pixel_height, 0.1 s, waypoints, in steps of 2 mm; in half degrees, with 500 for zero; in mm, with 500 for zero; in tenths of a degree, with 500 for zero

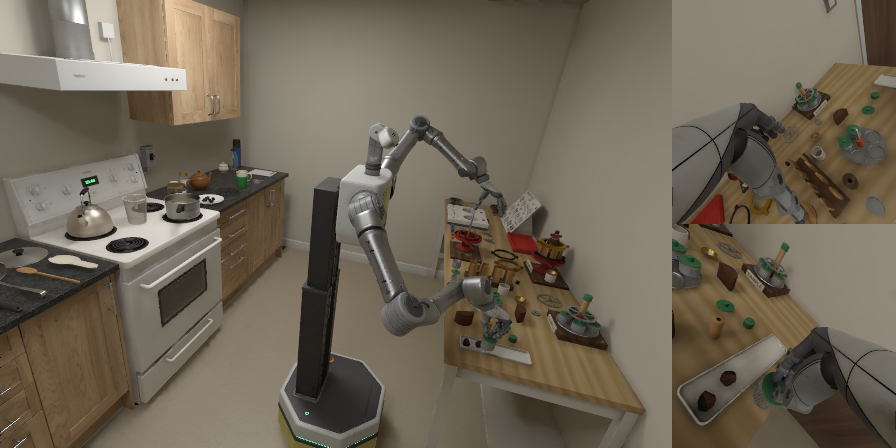R 646 815 1066, 0 100 0, 100 0 3, 5, tips 16 38 134, 26 58 135, 7 60 135, -11 47 60. L 798 529 1651, 0 100 0, -84 0 54, 104, tips 9 10 133, 25 -112 135, 7 -113 135, -11 -113 131. Base. Camera 1772, 3 37 93, 100 -9 0

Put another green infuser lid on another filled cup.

R490322482500499500495t501513496i498494498m499492496r500500500 L487210622t500500500m500500500 B499499500
